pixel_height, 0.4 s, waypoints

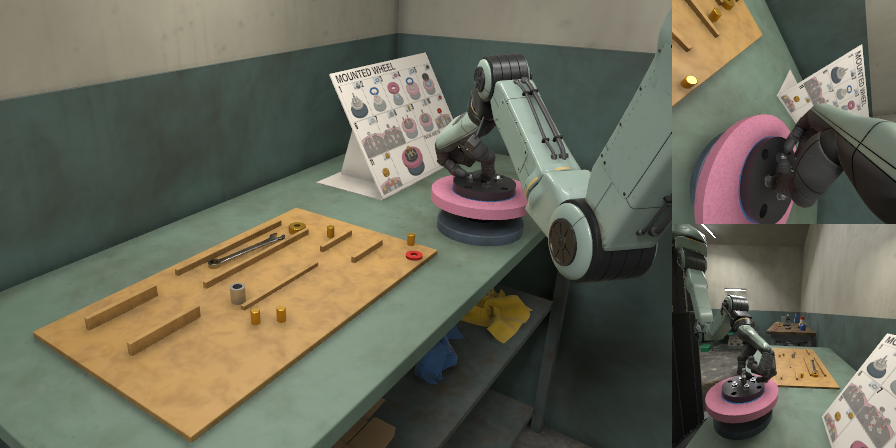R 268 389 1091, 42 87 26, -65 9 75, 4, tips 22 40 128, 24 74 130, 8 52 89, -14 49 79. Base. Camera 493, 0 41 91, 100 0 0

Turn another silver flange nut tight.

R471178102500501500502t501498500i500500500m500500500r500500500 B500500500
